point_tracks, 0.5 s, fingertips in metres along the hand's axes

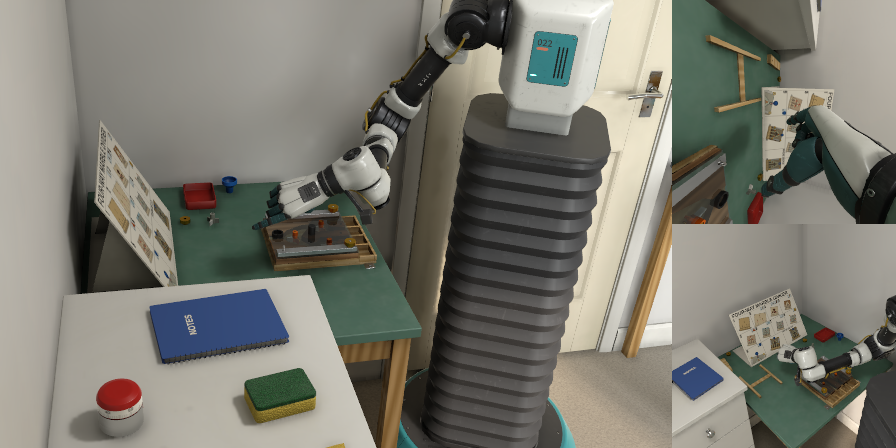R -129 -12 1690, -57 32 75, -70 29 -65, 72, tips 15 -12 123, 15 106 124, 6 44 75, -10 40 66, -21 39 60. Base. Camera 978, 6 -87 -49
0: (306.2, 198.4, 1.599)
1: (291.8, 211.5, 1.720)
2: (260.3, 223.4, 1.660)
3 thumb: (0.015, -0.012, 0.123)
4 index: (0.015, 0.106, 0.124)
5 middle: (0.006, 0.044, 0.075)
6 ring: (-0.010, 0.040, 0.066)
7 little: (-0.021, 0.039, 0.060)
base: (0.000, 0.000, 0.000)

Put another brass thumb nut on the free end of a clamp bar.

0: (306.3, 198.4, 1.599)
1: (291.8, 211.6, 1.719)
2: (260.3, 223.5, 1.659)
3 thumb: (0.015, -0.013, 0.123)
4 index: (0.016, 0.105, 0.124)
5 middle: (0.006, 0.043, 0.075)
base: (-0.008, -0.063, 0.233)
